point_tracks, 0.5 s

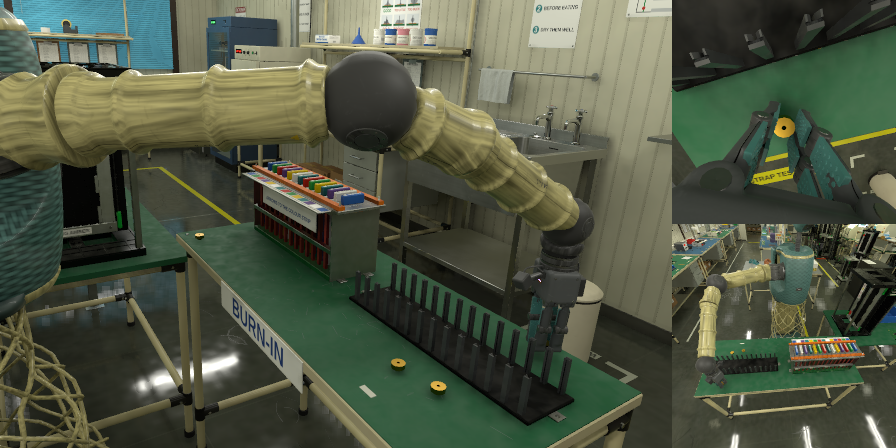R 391 214 988, -4 95 32, -1 -32 95, 21. Base. Camera 538, 4 -95 -32
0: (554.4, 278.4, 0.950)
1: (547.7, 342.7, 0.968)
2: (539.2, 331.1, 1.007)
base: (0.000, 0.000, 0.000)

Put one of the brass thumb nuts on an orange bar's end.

0: (554.3, 205.5, 0.924)
1: (546.5, 270.8, 0.952)
2: (539.7, 266.0, 0.973)
